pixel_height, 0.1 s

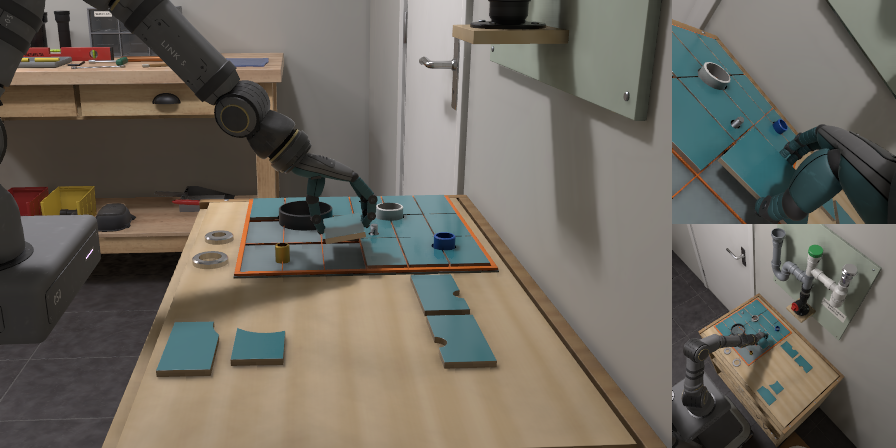R 8 335 1024, 17 98 -4, 98 -17 6, 51, tips 13 8 104, 17 71 105, 3 72 105. Base. Camera 406, 0 31 95, 100 0 0

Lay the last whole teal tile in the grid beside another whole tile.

R342222071500500500486t501518498i500489499m500494499 B500500500
